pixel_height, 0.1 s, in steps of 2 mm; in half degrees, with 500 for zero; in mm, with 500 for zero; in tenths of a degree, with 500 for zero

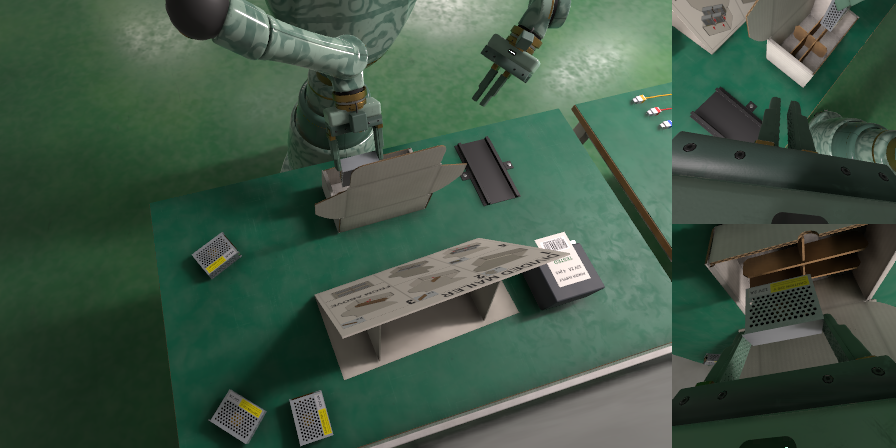R 71 776 526, 18 84 -52, 95 0 32, 86. L 343 725 657, -47 74 -48, -71 0 70, 10. Base. Camera 1737, 2 90 43, 100 -3 0

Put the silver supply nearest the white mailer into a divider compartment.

R359166480499501500485 L480097506
